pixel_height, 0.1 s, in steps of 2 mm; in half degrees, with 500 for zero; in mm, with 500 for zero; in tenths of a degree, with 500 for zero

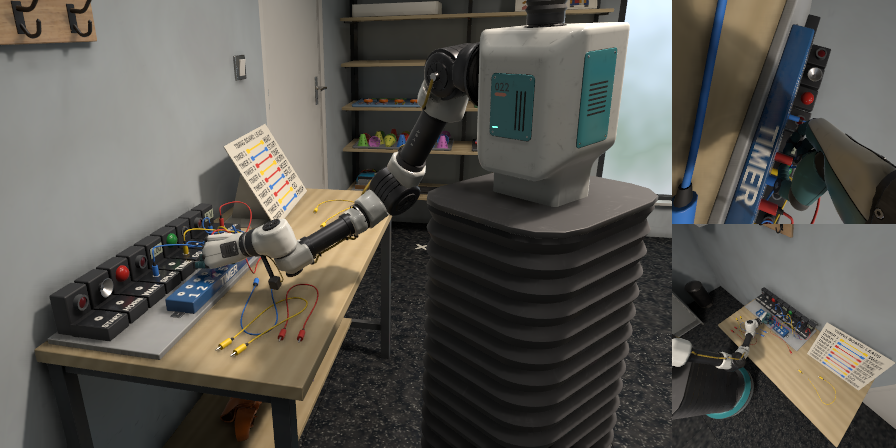R -328 530 1221, -50 42 75, -84 -4 -54, 6, tips 16 33 106, 18 62 108, 7 45 63, -10 43 56, -22 42 51. Base. Camera 1307, -1 34 94, 100 3 0

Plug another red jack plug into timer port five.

R209260389500500500507t501495501i499505499m500498507r500498506l500498505 B500500500
